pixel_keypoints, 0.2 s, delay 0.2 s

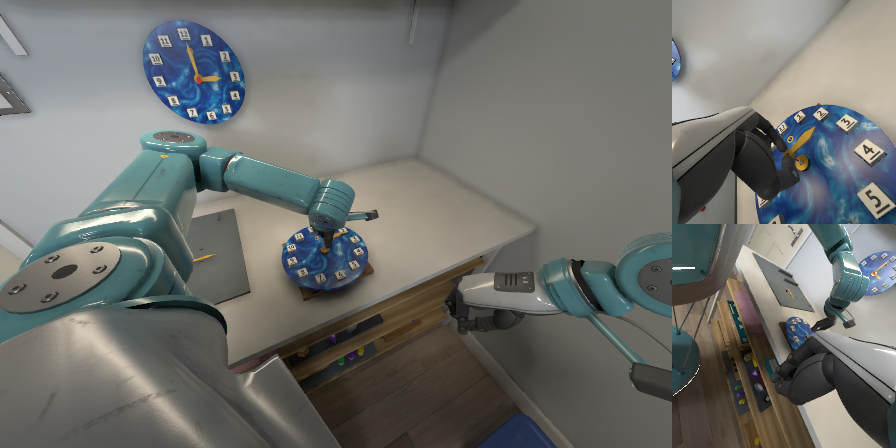R 209 163 361, 0 76 65, -85 -34 40, 0, tips 11 42 121, 22 48 125, 3 51 126. L -33 44 597, 0 75 66, 39 61 -69, 3, tips 18 -33 107, 18 -57 109, 7 -45 63. Base. Head 47 41. Camera 503, 0 -76 -66

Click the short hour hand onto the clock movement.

R663584500t499500500i500499500m500499500 L485473504487528511485522502t499495497i501506497m500500500 B500500500
